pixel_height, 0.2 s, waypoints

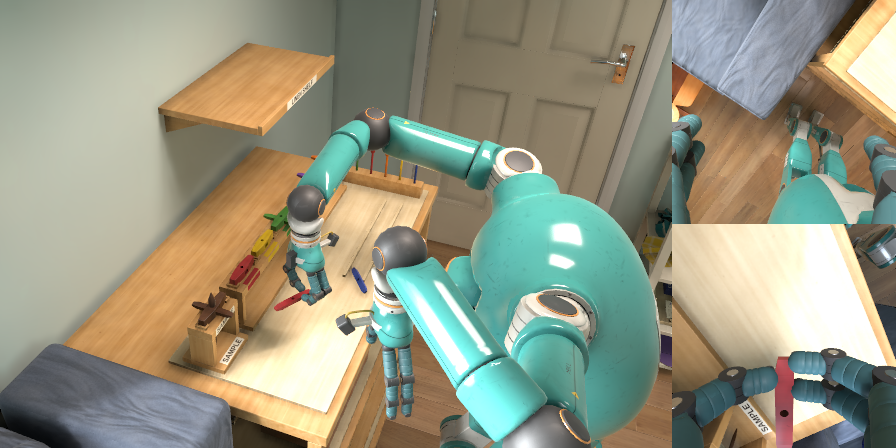R -25 934 1029, 1 100 -1, 68 -2 -73, 8, tips 0 -13 129, 12 11 130, -12 12 130. L 110 771 683, 0 100 0, -23 0 97, 126, tips 0 75 145, 12 -74 147, -12 -74 147. Base. Camera 1063, 3 59 81, 100 -4 0

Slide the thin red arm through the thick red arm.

R299288132501544500492t500510493i500491496m500490495 L384369292 B501500500
